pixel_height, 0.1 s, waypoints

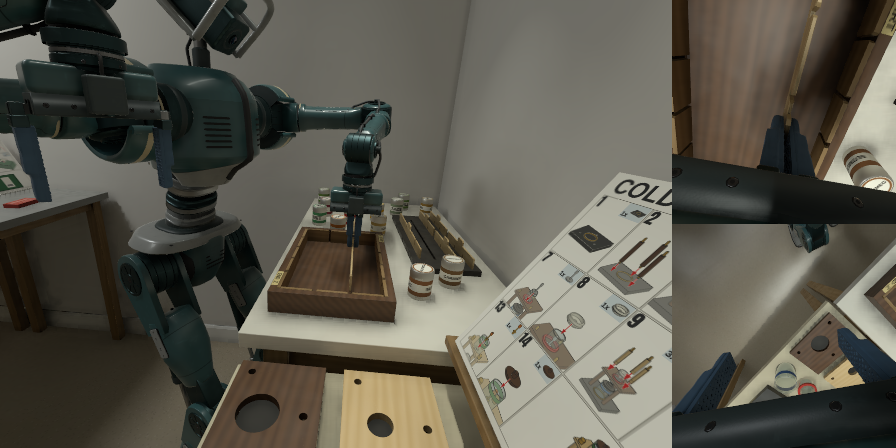R -260 84 362, -1 100 0, 65 0 76, 110. L 53 263 669, 0 100 -1, 100 0 -7, 3. Base. Camera 347, 2 32 95, 100 -5 0

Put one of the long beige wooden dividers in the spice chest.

R110182263 L352242079501499500497 B500500500
